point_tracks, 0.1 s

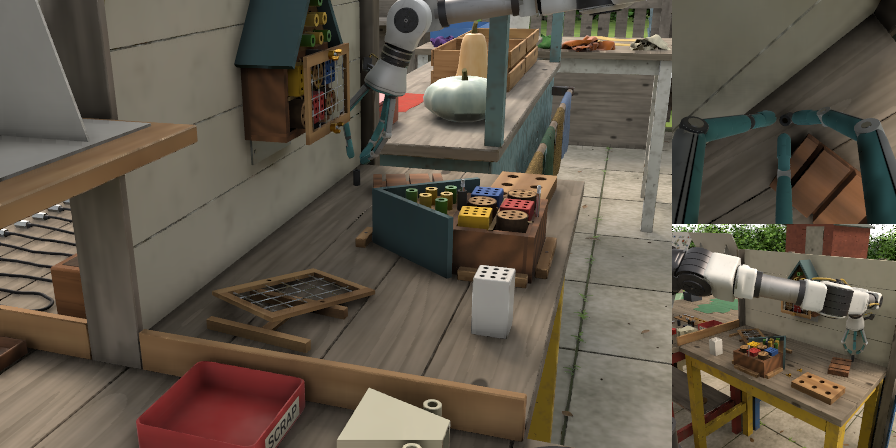R 49 -141 1580, -32 87 38, 95 28 14, 20, tips 0 -17 199, 14 9 200, -14 8 200. Base. Camera 1310, -2 -94 -34
0: (378.5, 100.5, 1.533)
1: (349.6, 151.6, 1.577)
2: (368.1, 157.4, 1.582)
3: (0.000, -0.017, 0.199)
4: (0.014, 0.009, 0.200)
5: (-0.014, 0.008, 0.200)
base: (0.000, 0.000, 0.000)

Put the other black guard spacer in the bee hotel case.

0: (377.5, 107.5, 1.537)
1: (346.7, 157.7, 1.579)
2: (369.2, 164.7, 1.586)
3: (0.000, -0.022, 0.199)
4: (0.018, 0.011, 0.200)
5: (-0.018, 0.010, 0.200)
